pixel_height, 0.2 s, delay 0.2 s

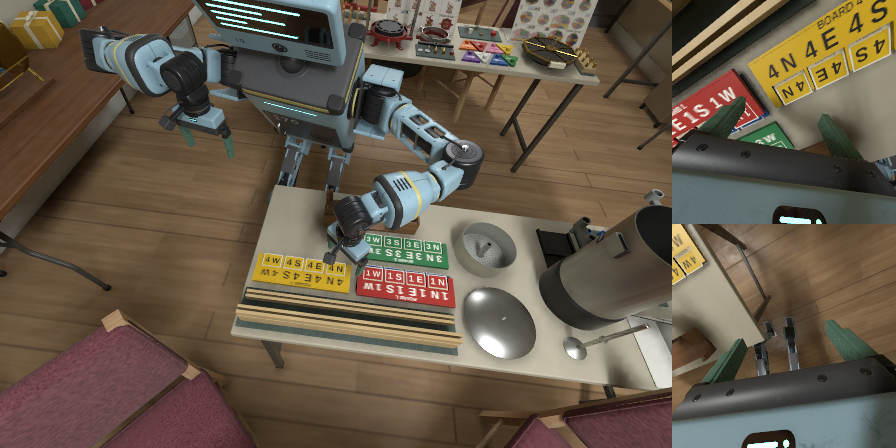R -304 590 637, 0 100 0, -95 0 30, 110. L 74 754 398, 1 100 2, -67 -1 74, 102. Base. Camera 833, 5 83 56, 100 -6 0

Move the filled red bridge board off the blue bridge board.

R210147242500500500500 L383268081499554501500
